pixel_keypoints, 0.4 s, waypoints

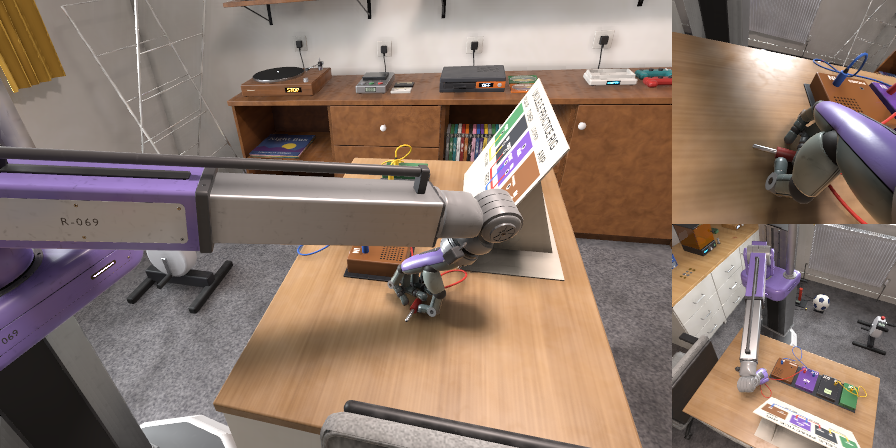R 141 157 758, -7 96 25, -71 -23 66, 7, tips 17 29 104, 19 65 104, 6 36 87, -9 32 78, -18 32 70. Base. Camera 550, -9 -84 -54

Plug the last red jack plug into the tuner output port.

R585534506585631505570621510t500499500i499502501m500500500r500500499l500500501 B500500500
